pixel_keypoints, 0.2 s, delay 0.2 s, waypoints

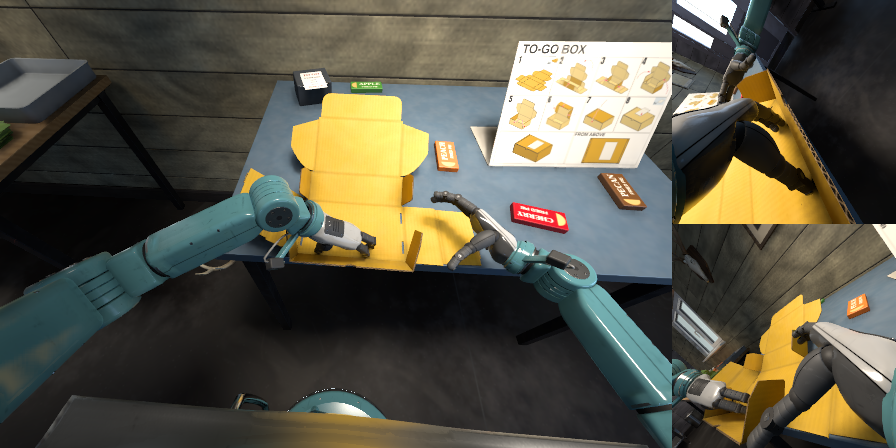R 205 9 533, -99 5 12, 2 -84 53, 96, tips 14 -34 110, 21 127 109, 4 127 111. L 14 58 584, 4 38 93, -100 -3 5, 92, tips 15 7 125, 21 -100 125, 4 -101 125. Base. Head 4 54. Camera 1325, 0 -59 -81

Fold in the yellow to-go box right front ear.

R658472540604514531591449540t501498497i500502498m500504497 L504530462481555469530557469t500500500i500500500m500500500 B501500500 E501500
